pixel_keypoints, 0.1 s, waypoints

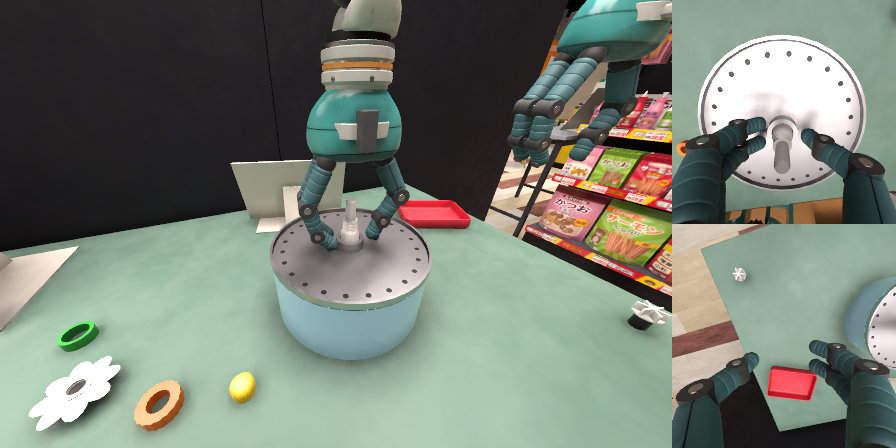R 267 -90 269, 0 86 50, -98 9 -17, 55, tips 0 -36 146, 12 35 147, -12 35 147. L 19 9 270, 1 86 50, 98 -10 17, 37, tips 0 27 144, 12 -27 146, -12 -27 146. Base. Head -11 30. Camera 251, 0 -87 -50

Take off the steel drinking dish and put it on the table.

R785189499745385503692389496t500500500i500501501m500500500 L518352505539509505489516504t500503501i500499501m500498501 B500500500 E501500
